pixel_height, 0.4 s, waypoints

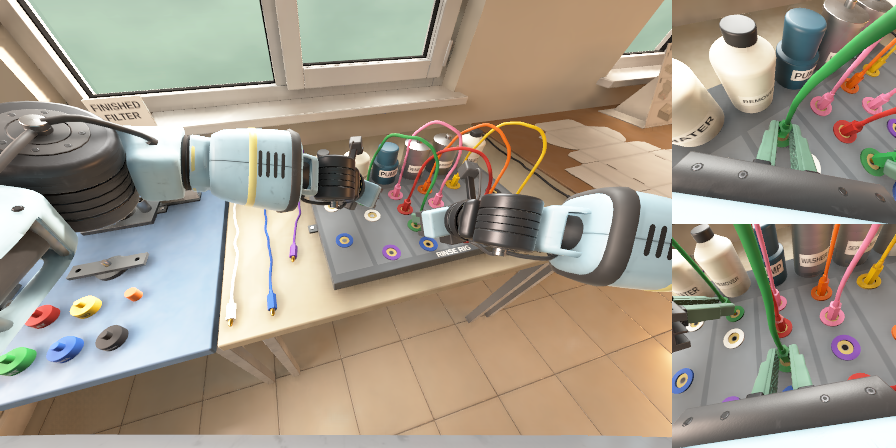R 196 369 355, -18 68 71, 97 0 25, 16. L 73 373 443, 36 68 64, 85 3 -52, 16. Base. Head 0 48. Camera 436, 0 74 67, 100 0 0

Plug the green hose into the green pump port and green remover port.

R419220056499500500484 L363195054499500500484 B500500500 E500500
